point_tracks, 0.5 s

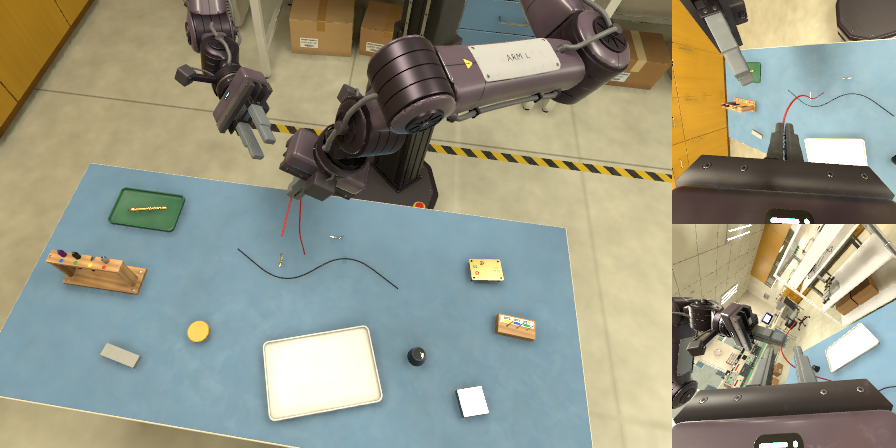R -122 -130 701, 43 82 -38, -60 57 56, 27. L -61 -53 666, -48 29 83, 85 36 38, 2. Camera 895, 2 -48 -88
0: (235.7, 92.2, 0.747)
1: (268.0, 133.6, 0.688)
2: (253.7, 153.1, 0.715)
10: (332.9, 156.9, 0.566)
11: (302.0, 191.6, 0.670)
12: (289.6, 186.1, 0.661)

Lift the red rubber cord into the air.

0: (229.5, 100.3, 0.730)
1: (277.2, 140.3, 0.689)
2: (259.4, 160.7, 0.706)
10: (313.3, 149.3, 0.558)
11: (280.2, 179.3, 0.660)
12: (268.4, 170.1, 0.652)
